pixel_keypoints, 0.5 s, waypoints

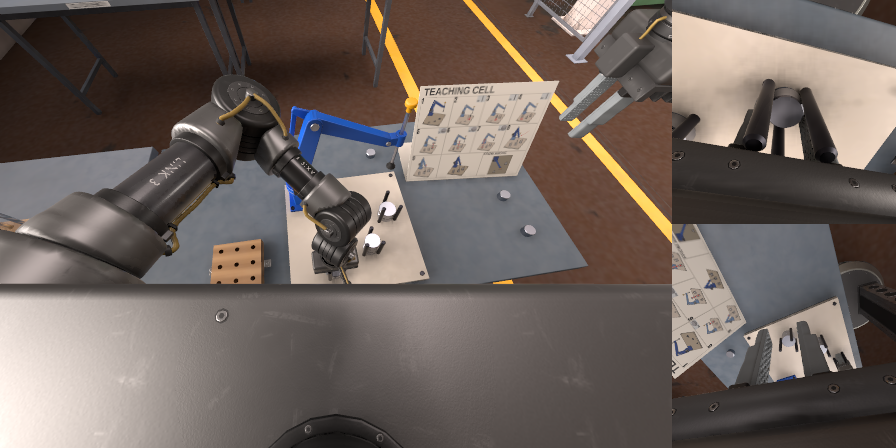R 390 -166 363, 0 43 90, -4 90 -43, 28. L -2 132 647, 0 44 90, -99 14 -6, 35. Base. Head 0 64. Camera 657, 0 -43 -90

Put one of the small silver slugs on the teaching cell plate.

R839213502 L498548500487568500510563501 B500500500 E500499
